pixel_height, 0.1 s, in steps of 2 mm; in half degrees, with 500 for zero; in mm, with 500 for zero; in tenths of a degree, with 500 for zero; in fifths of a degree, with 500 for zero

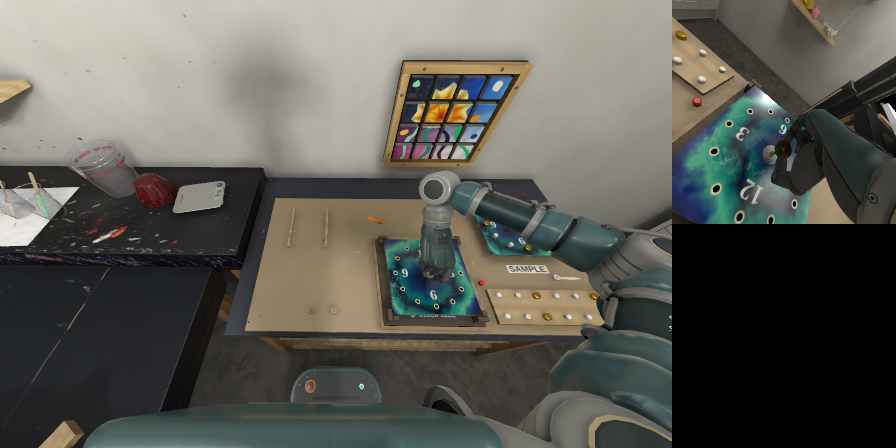R 250 551 254, -1 100 0, 7 0 -100, 12, tips 17 28 106, 18 65 107, 6 45 63, -11 43 56, -22 42 51. Base. Head 0 54. Camera 1441, 0 81 59, 100 0 0

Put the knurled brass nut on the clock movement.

R429268441500500500488t500504498i500495498m500499501r500500500l501500501 E500500
